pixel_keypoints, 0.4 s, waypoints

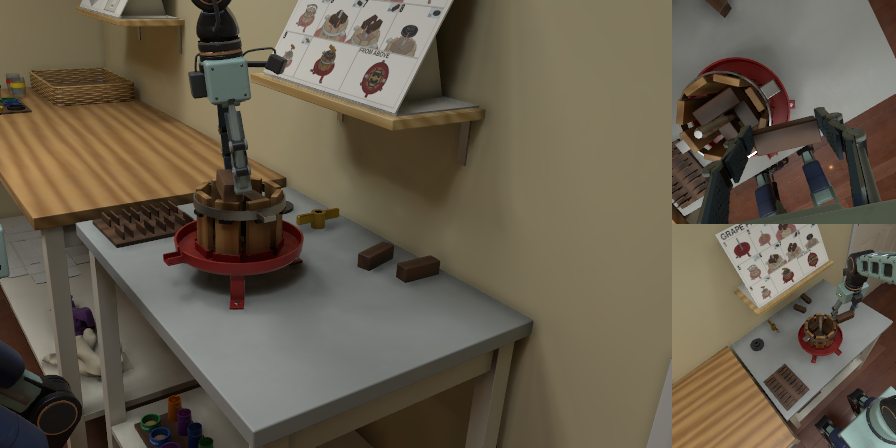R -158 -81 1040, 7 92 39, 30 35 -88, 83. Base. Camera 550, 5 -93 -37

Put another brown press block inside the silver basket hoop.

R379299559380392551403412575 B500500500
